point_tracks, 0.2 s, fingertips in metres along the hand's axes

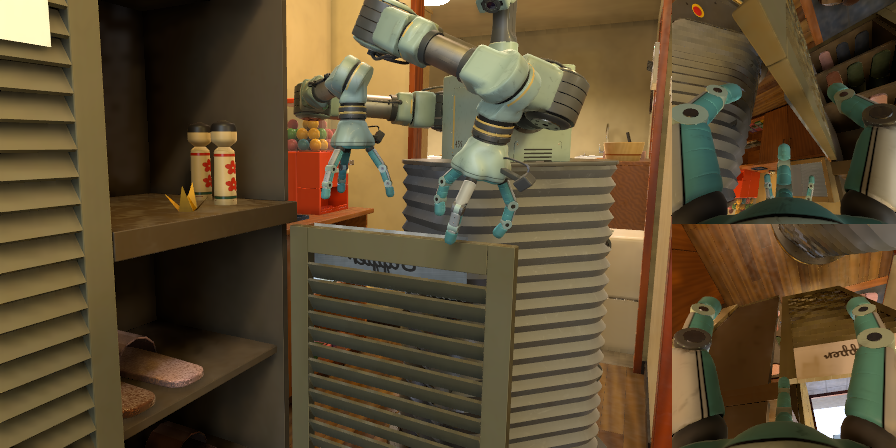R 35 -73 1187, 0 99 15, 28 14 -95, 142, tips 0 -82 147, 71 41 147, -71 41 147. L 213 0 914, -17 89 43, -51 29 -81, 105, tips 0 61 147, 52 -30 147, -52 -30 147. Camera 993, 0 -99 -14
0: (351.4, 133.2, 1.170)
1: (340.4, 186.4, 1.264)
2: (363.8, 192.5, 1.110)
3 thumb: (0.000, -0.082, 0.147)
4 index: (0.071, 0.041, 0.147)
5 middle: (-0.071, 0.041, 0.147)
10: (483.3, 155.6, 0.863)
11: (450.0, 234.8, 0.863)
12: (473.9, 212.6, 0.965)
13 thumb: (0.000, 0.061, 0.147)
14 index: (0.052, -0.030, 0.147)
15 middle: (-0.052, -0.030, 0.147)

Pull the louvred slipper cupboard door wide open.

0: (351.5, 133.2, 1.170)
1: (340.3, 186.4, 1.264)
2: (363.7, 192.5, 1.111)
10: (485.3, 125.9, 0.854)
11: (448.7, 209.6, 0.839)
12: (479.2, 184.5, 0.971)
13 thumb: (0.000, 0.080, 0.148)
14 index: (0.070, -0.040, 0.147)
15 middle: (-0.071, -0.041, 0.147)
